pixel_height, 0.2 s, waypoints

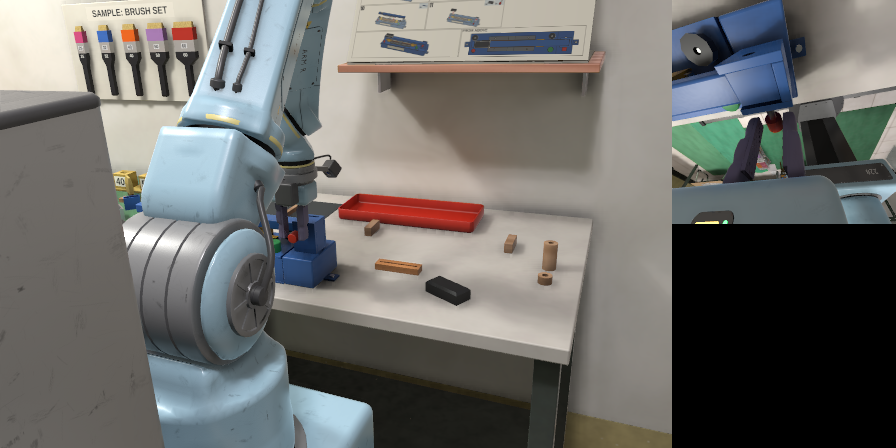R -78 353 910, 0 100 0, 91 0 -42, 24. Base. Camera 454, -2 35 94, 100 5 0

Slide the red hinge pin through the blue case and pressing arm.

R297231101500500500485 B500500500
